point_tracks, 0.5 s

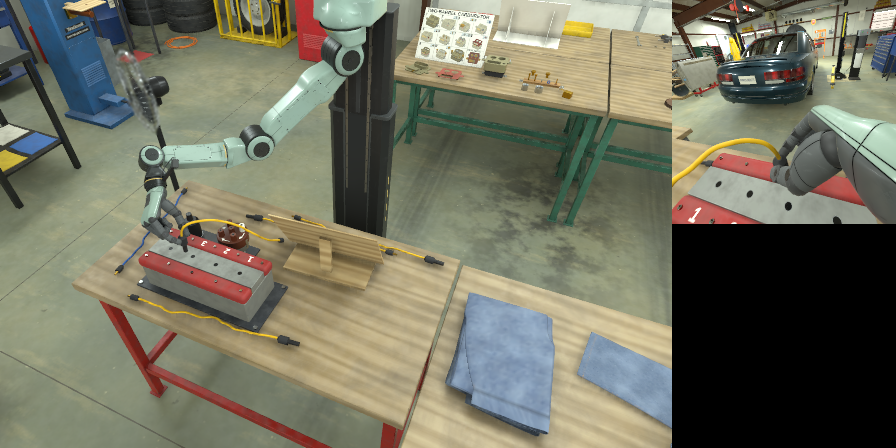R -472 38 1380, 61 74 28, -42 61 -67, 8, tips 22 37 148, 22 74 150, 8 54 76, -13 51 68. Base. Camera 1186, -2 -74 -67
0: (150.5, 205.9, 1.346)
1: (182.2, 232.7, 1.389)
2: (176.3, 238.4, 1.371)
3: (0.022, 0.037, 0.148)
4: (0.022, 0.074, 0.150)
5: (0.008, 0.054, 0.076)
6: (-0.013, 0.051, 0.068)
base: (0.000, 0.000, 0.000)

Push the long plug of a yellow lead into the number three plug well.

0: (151.5, 210.3, 1.367)
1: (182.4, 237.2, 1.402)
2: (178.0, 241.3, 1.389)
3: (0.026, 0.071, 0.134)
4: (0.027, 0.041, 0.135)
